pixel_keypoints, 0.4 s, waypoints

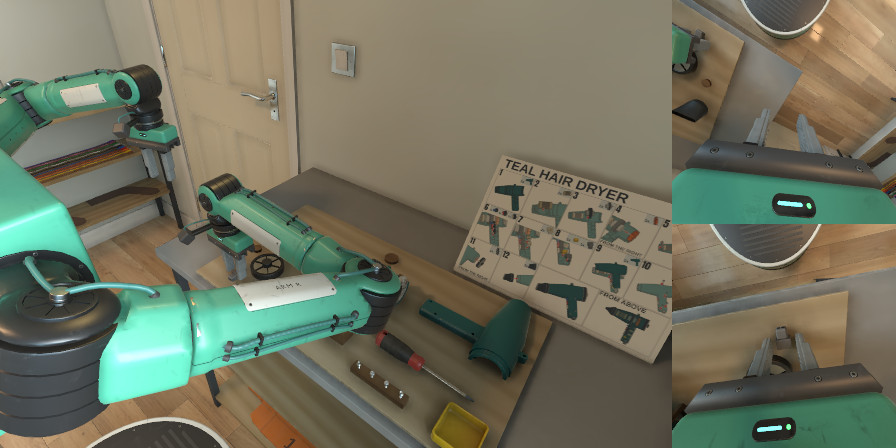R -237 109 902, -1 81 58, -77 -38 52, 34. L -420 -122 920, -2 82 57, -94 -20 26, 40. Base. Camera 651, 2 -81 -58

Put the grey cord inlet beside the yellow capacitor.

R392508501407576501393561501 L314352499317420499337426499 B500500500
